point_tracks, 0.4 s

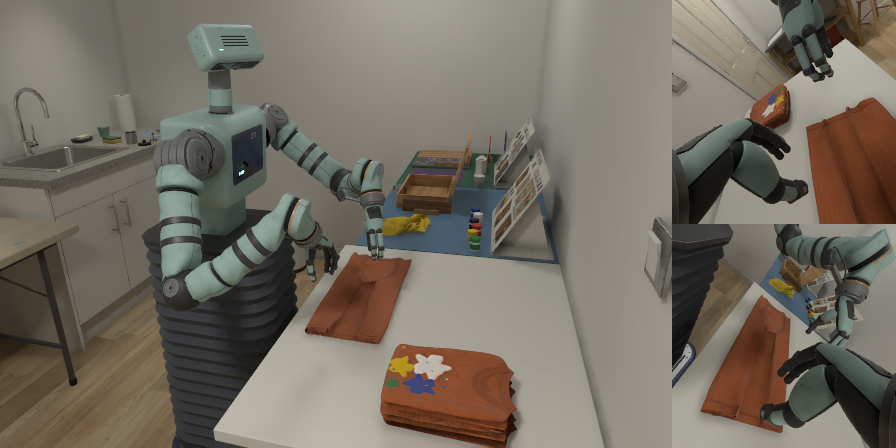R -35 114 1182, 3 93 36, 62 -29 72, 39, tips 13 14 104, 18 65 105, 3 65 105. L 94 70 1289, 3 93 36, -19 -35 92, 40, tips 13 -13 104, 18 -65 105, 4 -66 105. Base. Camera 690, -3 -94 -35
0: (318.2, 224.0, 1.139)
1: (311.8, 276.7, 1.160)
2: (328.2, 267.5, 1.203)
3: (0.013, 0.014, 0.104)
4: (0.018, 0.065, 0.105)
5: (0.003, 0.065, 0.105)
10: (372.1, 205.9, 1.245)
11: (369.2, 245.8, 1.316)
12: (375.1, 255.2, 1.262)
13: (0.013, -0.013, 0.104)
14: (0.018, -0.065, 0.105)
15: (0.004, -0.066, 0.105)
base: (0.000, 0.000, 0.000)

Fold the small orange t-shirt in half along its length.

0: (317.0, 222.4, 1.146)
1: (312.6, 275.4, 1.165)
2: (325.1, 265.3, 1.213)
3: (0.013, 0.013, 0.104)
10: (372.8, 212.6, 1.201)
11: (372.2, 253.7, 1.271)
12: (373.9, 263.8, 1.216)
